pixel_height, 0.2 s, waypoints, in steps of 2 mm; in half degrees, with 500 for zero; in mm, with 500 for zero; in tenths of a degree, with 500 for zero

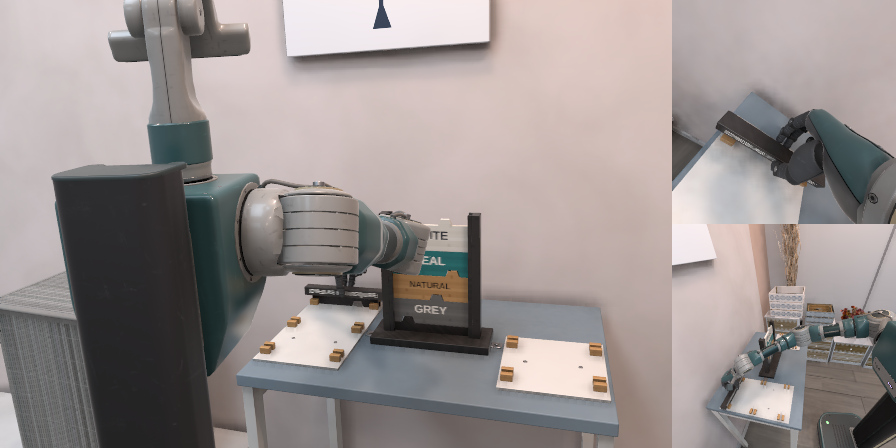R -10 519 1417, 0 100 0, 34 0 94, 27, tips 15 25 125, 24 68 125, 6 66 126, -10 40 66, -21 39 59. Base. Camera 1371, -1 24 97, 100 6 0

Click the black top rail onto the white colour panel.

R344288424500500500481t500503500i500495500m500494500r500500500l500500500 B500500500
